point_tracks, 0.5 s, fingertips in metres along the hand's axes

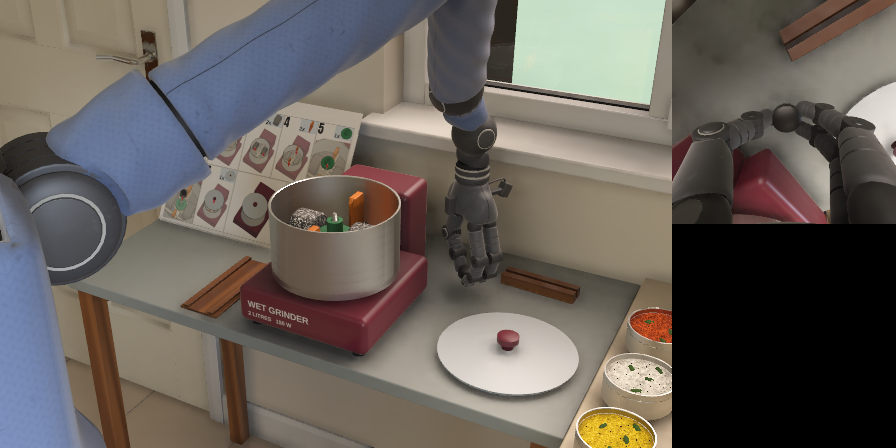R 241 80 1622, 3 89 45, 42 40 -81, 27, tips 0 -24 175, 15 25 177, -15 25 177. Base. Camera 867, -2 -89 -46
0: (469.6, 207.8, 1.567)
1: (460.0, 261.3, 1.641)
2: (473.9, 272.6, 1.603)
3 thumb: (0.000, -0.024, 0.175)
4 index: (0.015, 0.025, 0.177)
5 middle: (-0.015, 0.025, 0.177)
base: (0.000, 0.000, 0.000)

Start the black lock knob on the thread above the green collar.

0: (457.9, 146.7, 1.508)
1: (449.2, 207.2, 1.573)
2: (461.9, 213.2, 1.550)
3 thumb: (0.000, 0.001, 0.165)
4 index: (0.015, 0.004, 0.170)
5 middle: (-0.015, 0.005, 0.170)
